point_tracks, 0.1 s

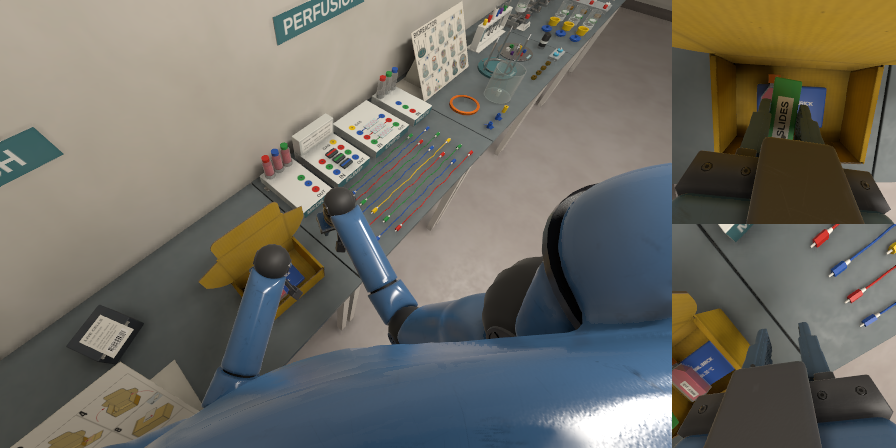R -11 15 884, -9 29 95, 94 -28 17, 34. L -189 136 810, -25 25 94, 80 -49 34, 31. Base. Camera 1668, 0 -51 -86
0: (334.8, 215.6, 0.770)
1: (323.2, 230.4, 0.879)
2: (339.7, 225.4, 0.889)
10: (270.0, 266.2, 0.697)
11: (276.4, 266.0, 0.818)
12: (260.6, 275.9, 0.801)
base: (0.000, 0.000, 0.000)

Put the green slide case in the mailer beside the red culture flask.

10: (287.8, 261.4, 0.716)
11: (287.4, 257.7, 0.836)
12: (274.2, 267.9, 0.819)
